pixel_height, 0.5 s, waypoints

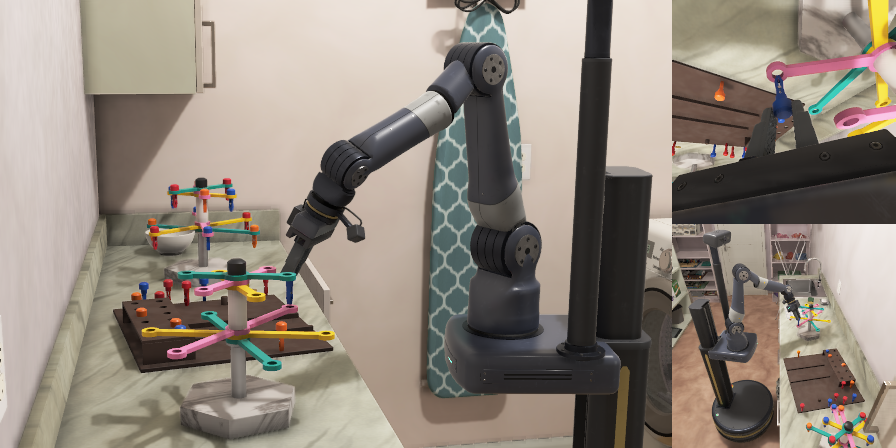R -81 405 1635, -44 88 17, -36 0 -93, 21. Base. Camera 633, 0 19 98, 100 0 0

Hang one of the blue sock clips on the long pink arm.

R290287193499500499479 B500500500
